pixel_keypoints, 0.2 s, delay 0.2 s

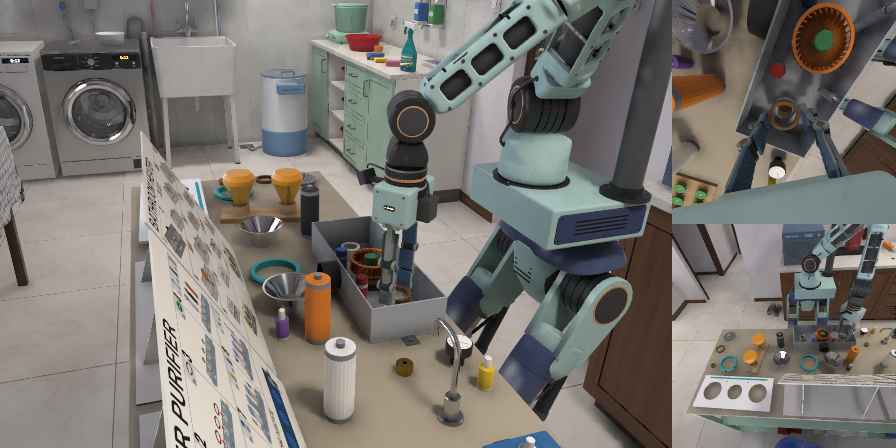R 99 100 938, -3 91 41, 53 -33 78, 51. Base. Camera 1361, 2 -91 -41

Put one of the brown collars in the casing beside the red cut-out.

R562499509548611511566586506 B500500500
